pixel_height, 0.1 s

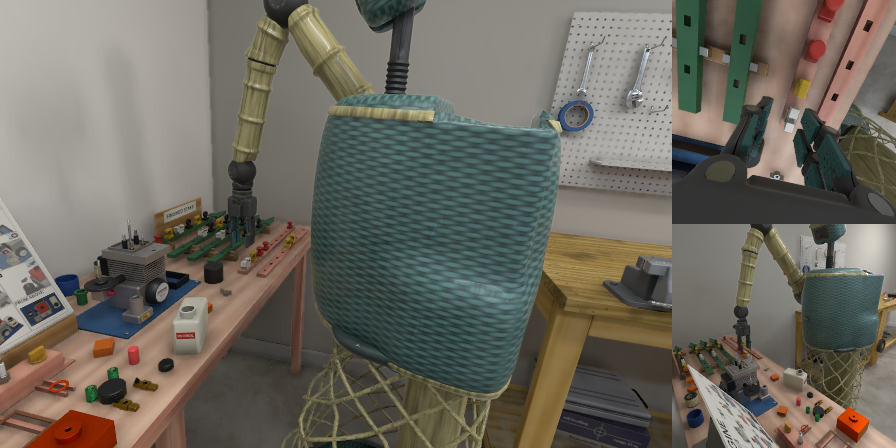R -283 423 1126, 0 100 1, 98 1 -20, 40. Base. Camera 529, 2 29 96, 100 -7 0

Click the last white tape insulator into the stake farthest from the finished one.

R244248078499500500500 B500500500
